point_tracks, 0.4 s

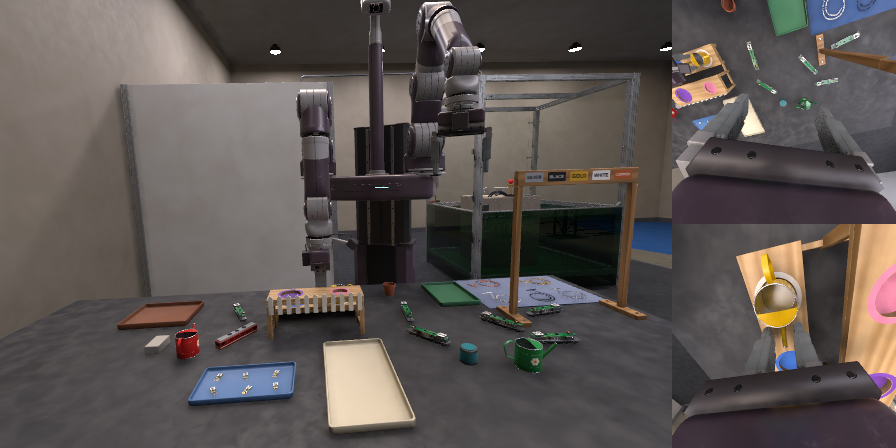R -39 182 850, 4 99 15, 5 15 -99, 28. L 281 -127 720, 3 99 13, 92 2 -38, 94. Base. Camera 352, -3 -99 -13
0: (318.6, 247.3, 0.832)
1: (320.5, 288.0, 0.874)
2: (320.6, 294.4, 0.826)
10: (460.1, 112.1, 0.703)
11: (486.9, 165.8, 0.698)
12: (432.9, 168.1, 0.742)
base: (0.000, 0.000, 0.000)

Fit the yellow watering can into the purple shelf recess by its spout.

0: (318.5, 248.4, 0.833)
1: (320.4, 289.0, 0.874)
2: (320.6, 295.5, 0.827)
10: (460.1, 112.1, 0.704)
11: (486.8, 165.8, 0.698)
12: (432.8, 168.2, 0.742)
